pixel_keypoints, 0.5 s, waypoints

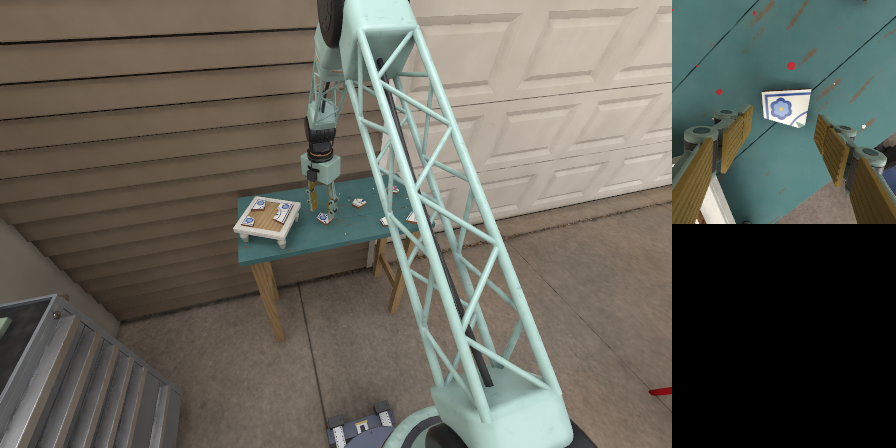R -55 -60 1118, -1 73 69, 81 40 -42, 76. Camera 800, 0 -72 -69

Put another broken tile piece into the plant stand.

R485453525476481523495494524
